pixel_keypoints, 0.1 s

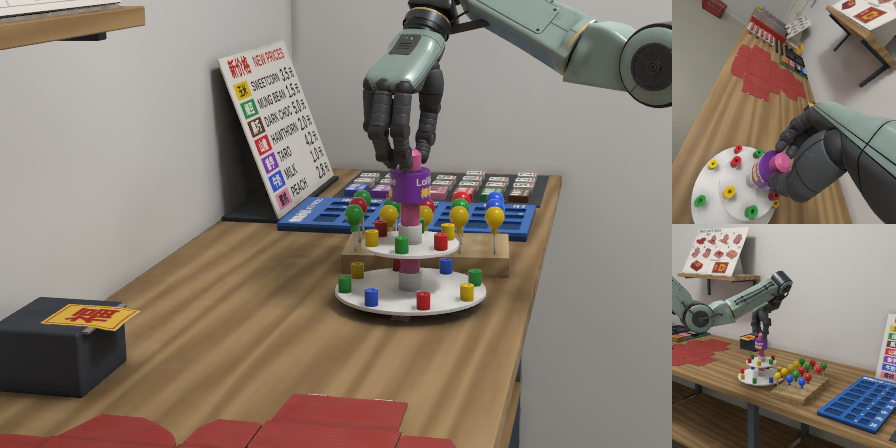R 98 -93 1486, 2 97 23, -60 20 -77, 33, tips 20 30 148, 30 82 150, 8 82 150, -13 48 80. Base. Camera 1324, -2 -97 -24

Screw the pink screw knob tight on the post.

R572258500582389499562397501t500500500i500499500m500500500r500500499 B500500500
